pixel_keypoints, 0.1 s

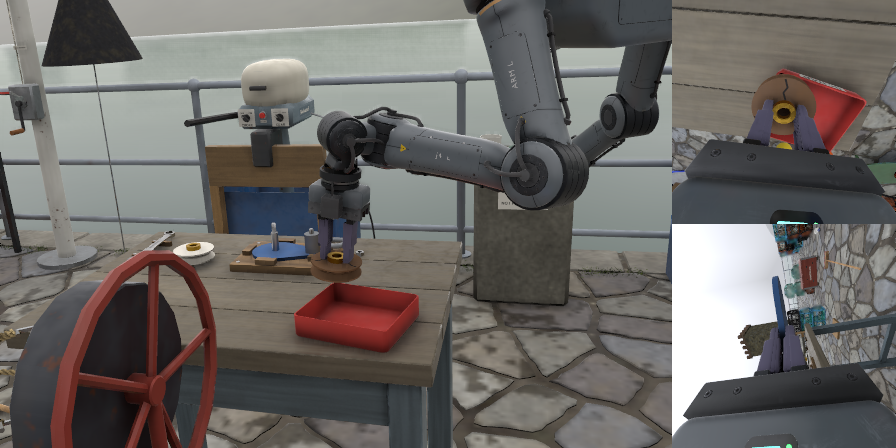R 324 -157 1750, -95 -4 30, 5 95 30, 8. L 2 49 1135, -4 93 36, 93 16 -32, 31. Base. Camera 507, -6 -95 -30

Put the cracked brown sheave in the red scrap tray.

R664413500618406501618416499 L512458470519560472508559463 B500500500
